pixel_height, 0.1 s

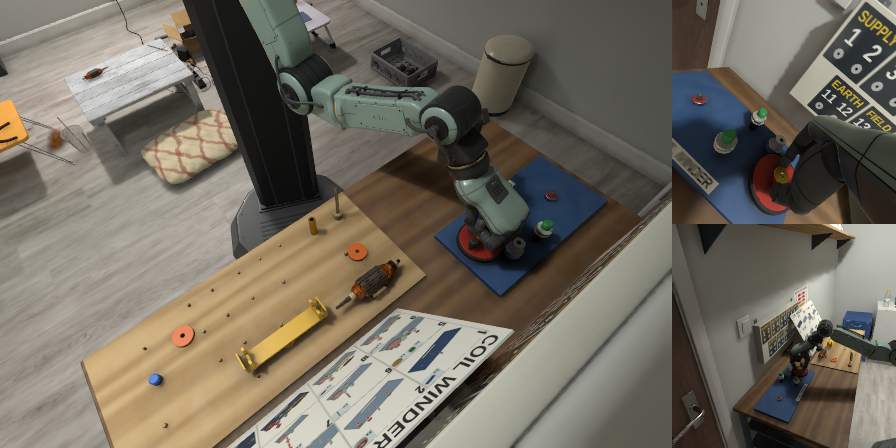R 256 614 364, 0 100 0, 71 0 -70, 14, tips 19 34 148, 21 79 150, 8 54 84, -13 50 74. Base. Camera 673, -4 84 54, 100 5 0

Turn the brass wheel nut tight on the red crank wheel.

R484232060500500500504t501498500i499502500m500500499r500500500 B500500500
